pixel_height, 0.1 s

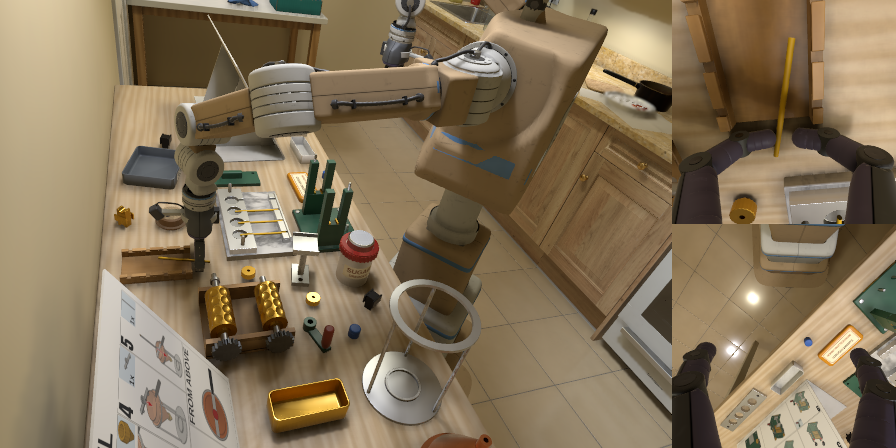R 203 426 1118, 0 100 0, -53 0 -85, 126, tips 0 -74 146, 0 74 147. L -163 670 707, 0 100 1, -25 -1 97, 13, tips 0 15 130, 0 -15 131. Base. Camera 671, 11 59 80, 98 -18 0

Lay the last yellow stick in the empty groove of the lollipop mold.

R385099245500500500500 L197257001500502500501t500500500i500500500 B500500500
